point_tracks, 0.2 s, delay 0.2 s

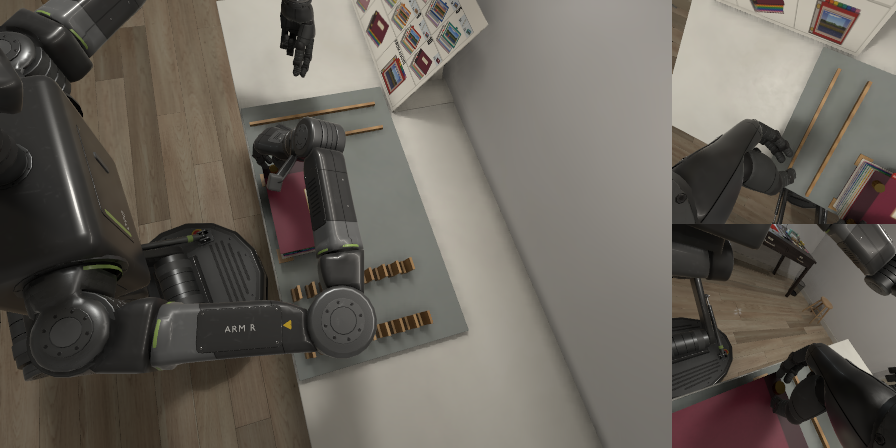R -141 -129 783, -9 32 94, -81 -57 12, 27, tips 15 26 124, 24 68 125, 7 68 125, -10 40 66, -21 39 60. L -87 -356 796, -21 90 39, -9 38 -92, 15, tips 15 -32 125, 24 -62 126, 6 -62 126, -10 -41 66, -21 -40 59. Base. Camera 1592, 9 -32 -94
0: (268.5, 136.6, 0.670)
1: (281.3, 172.0, 0.780)
2: (265.0, 160.5, 0.786)
3: (0.015, 0.026, 0.124)
4: (0.024, 0.068, 0.125)
5: (0.007, 0.068, 0.125)
6: (-0.010, 0.040, 0.066)
7: (-0.021, 0.039, 0.060)
10: (307.0, 9.7, 0.749)
11: (296.1, 68.5, 0.780)
12: (298.9, 69.0, 0.812)
13: (0.015, -0.032, 0.125)
14: (0.024, -0.062, 0.126)
15: (0.006, -0.062, 0.126)
16: (-0.010, -0.041, 0.066)
17: (-0.021, -0.040, 0.059)
base: (0.000, 0.000, 0.000)

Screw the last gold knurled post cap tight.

0: (267.8, 137.3, 0.670)
1: (278.2, 170.4, 0.781)
2: (267.7, 162.6, 0.785)
3: (0.015, 0.034, 0.124)
4: (0.024, 0.059, 0.126)
5: (0.007, 0.059, 0.125)
7: (-0.021, 0.039, 0.059)
10: (307.0, 9.7, 0.749)
11: (296.1, 68.6, 0.780)
12: (298.9, 69.0, 0.811)
14: (0.024, -0.061, 0.126)
15: (0.006, -0.061, 0.126)
16: (-0.010, -0.041, 0.065)
17: (-0.022, -0.040, 0.058)
